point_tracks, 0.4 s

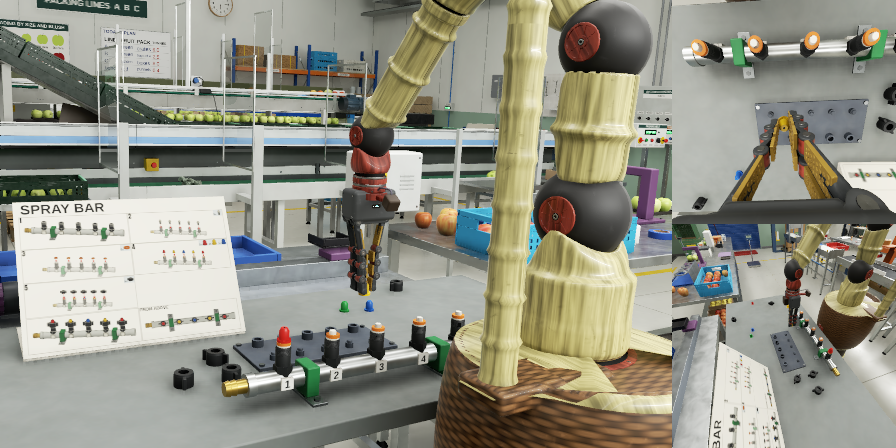R 56 109 1315, -3 98 19, -87 7 -49, 15. Base. Camera 1337, 4 -98 -18
0: (367.0, 218.6, 1.292)
1: (371.9, 279.3, 1.323)
2: (356.5, 281.2, 1.306)
base: (0.000, 0.000, 0.000)

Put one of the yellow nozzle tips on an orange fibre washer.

0: (346.7, 217.0, 1.194)
1: (348.6, 283.3, 1.220)
2: (338.8, 284.4, 1.210)
